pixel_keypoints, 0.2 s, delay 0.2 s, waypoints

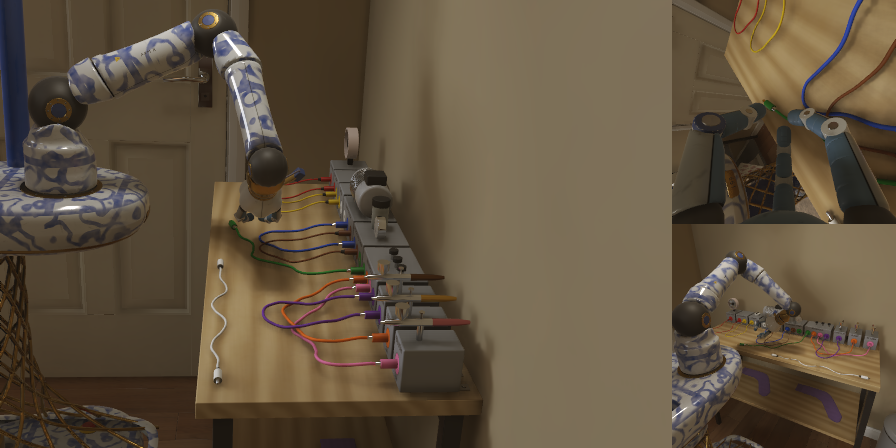R -171 -24 1712, -18 33 93, 5 95 -32, 23, tips 0 -32 146, 12 7 147, -12 7 146. Base. Camera 660, 6 -93 -35

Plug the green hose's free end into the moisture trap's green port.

R423453528404467521408499522t500500500i500501500m499500500 B500500500
